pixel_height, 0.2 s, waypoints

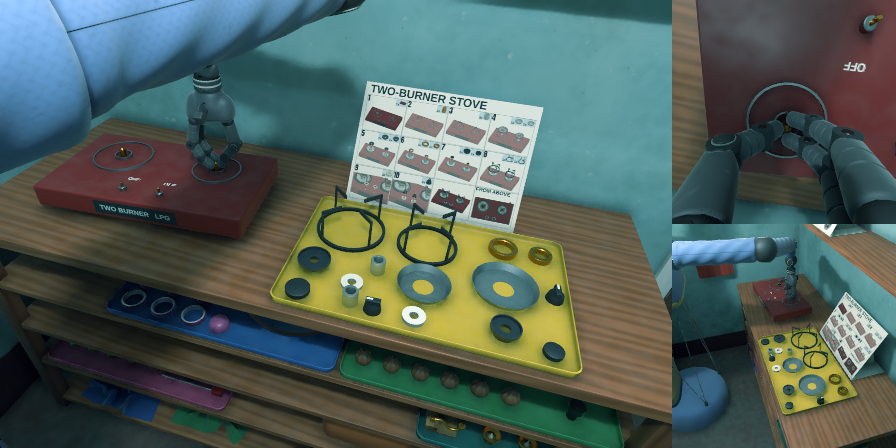R -262 570 968, 0 100 -1, -99 0 15, 0, tips 0 -12 177, 15 12 177, -15 8 177. Base. Camera 677, 3 61 79, 100 -5 0

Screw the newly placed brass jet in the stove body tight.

R214159107500548500500t500505499i500500500m500500500 B500500500
